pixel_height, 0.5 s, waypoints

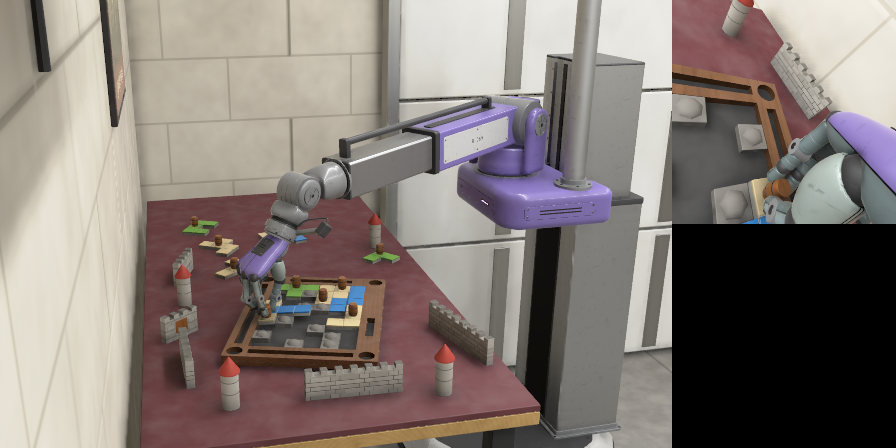R -136 626 1385, 5 100 4, -75 6 -66, 9, tips 15 34 122, 24 58 122, 6 58 122, -8 28 64, -17 31 56. Base. Camera 672, 0 32 95, 100 1 0

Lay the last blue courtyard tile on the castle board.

R266310040500500505491t503519492i498490496m500492496r500500499l500500501 B501500500
